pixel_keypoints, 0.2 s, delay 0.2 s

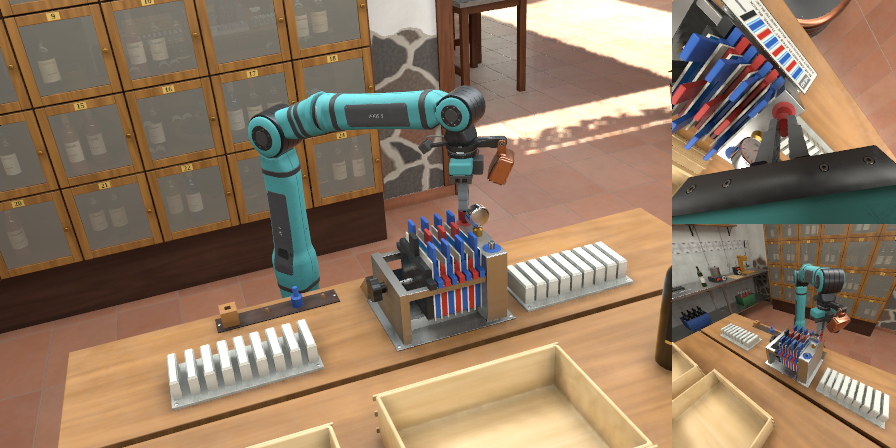R 291 -48 1544, 12 88 46, 24 -48 84, 12. Base. Camera 1829, -12 -88 -46

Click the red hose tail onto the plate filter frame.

R624404504625479508626473501 B500500500
